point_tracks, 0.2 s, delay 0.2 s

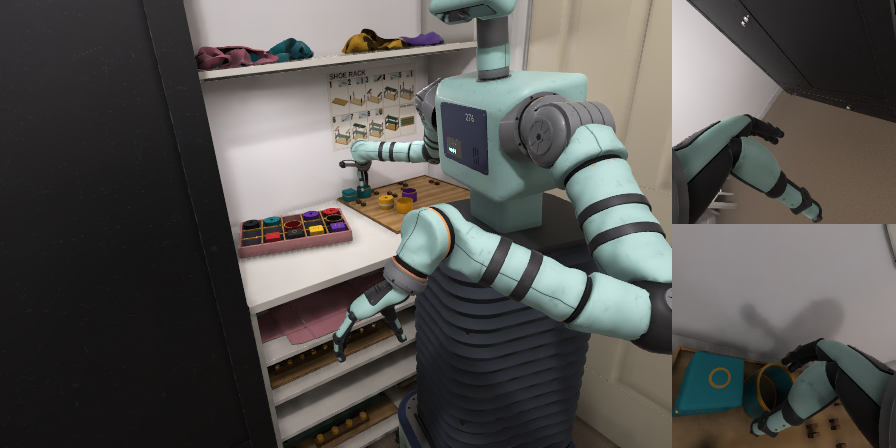R 113 -154 1690, 9 91 40, 16 -41 90, 72, tips 12 -3 104, 18 82 105, 3 81 105. L 55 186 636, 9 91 40, 97 -18 18, 81, tips 13 10 103, 18 -89 104, 3 -90 105. Base. Camera 590, -9 -91 -40
0: (360.5, 157.3, 1.642)
1: (361.3, 189.4, 1.648)
2: (363.6, 182.1, 1.731)
3: (0.012, -0.003, 0.104)
4: (0.018, 0.082, 0.105)
5: (0.003, 0.081, 0.105)
10: (365.7, 276.3, 0.588)
11: (400.9, 335.6, 0.645)
12: (339.2, 350.5, 0.626)
13: (0.013, 0.010, 0.103)
14: (0.018, -0.089, 0.104)
15: (0.003, -0.090, 0.105)
base: (0.000, 0.000, 0.000)

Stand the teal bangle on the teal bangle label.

0: (360.8, 157.4, 1.643)
1: (361.9, 188.8, 1.657)
2: (363.7, 182.9, 1.724)
3: (0.013, 0.003, 0.105)
4: (0.017, 0.076, 0.105)
5: (0.003, 0.076, 0.105)
10: (365.8, 276.3, 0.588)
11: (400.9, 335.5, 0.645)
12: (339.2, 350.4, 0.626)
